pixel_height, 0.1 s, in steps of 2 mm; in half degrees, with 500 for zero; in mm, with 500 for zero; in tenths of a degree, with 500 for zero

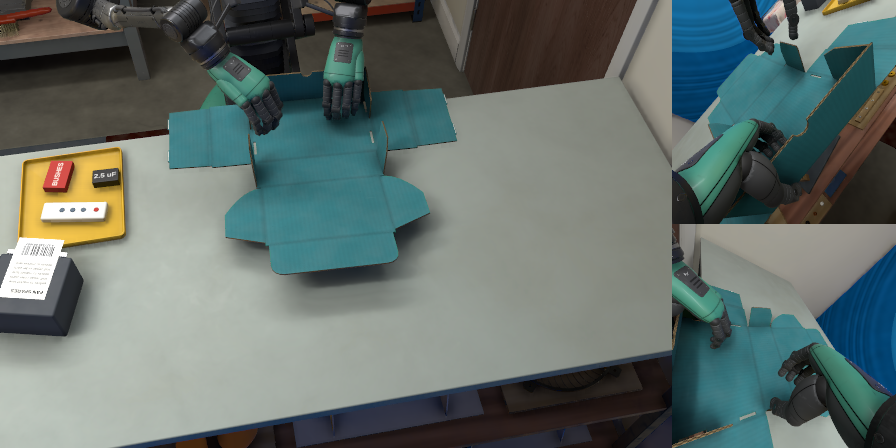R -130 974 916, 11 99 -2, 84 -10 -53, 33, tips 15 23 124, 21 71 125, 4 72 125, -12 72 122, -28 74 109. L 8 1068 1048, 0 100 1, 17 -1 99, 59, tips 15 -10 124, 22 -87 125, 4 -81 125, -12 -80 122, -28 -81 109. Base. Camera 1885, 1 82 57, 100 -1 0

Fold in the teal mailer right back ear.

R258116456493483504501t500500500i500500500m500501500r500500500l500500500 L335102405503500499499t500498500i500501500m500500501r500500500l500500500 B500500500
